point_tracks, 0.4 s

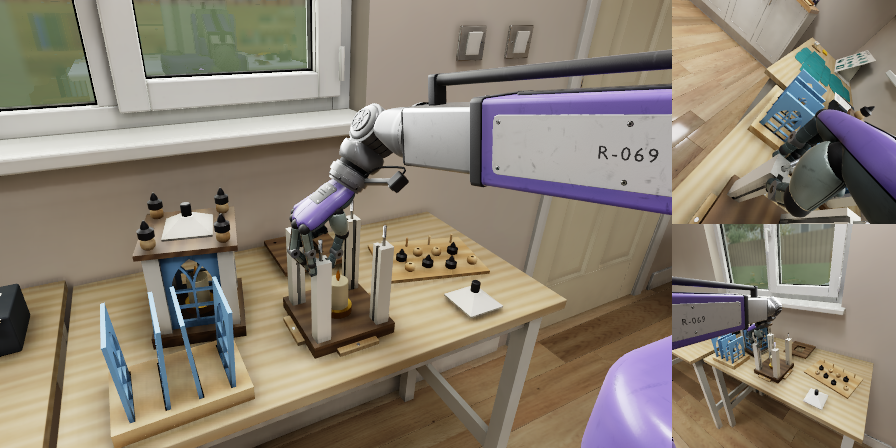R -27 65 705, 1 90 44, -89 21 -41, 20, tips 15 28 122, 24 63 123, 6 62 122, -8 29 69, -16 30 61. Base. Camera 550, 1 -90 -44
0: (316.4, 194.5, 0.653)
1: (329.4, 259.9, 0.713)
2: (307.2, 265.9, 0.697)
3: (0.015, 0.028, 0.122)
4: (0.024, 0.063, 0.123)
5: (0.006, 0.062, 0.122)
6: (-0.008, 0.029, 0.069)
7: (-0.016, 0.030, 0.061)
base: (0.000, 0.000, 0.000)

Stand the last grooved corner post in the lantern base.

0: (316.3, 193.2, 0.652)
1: (330.4, 258.4, 0.714)
2: (305.9, 265.0, 0.696)
3: (0.015, 0.025, 0.121)
4: (0.024, 0.065, 0.123)
5: (0.006, 0.065, 0.123)
6: (-0.008, 0.029, 0.068)
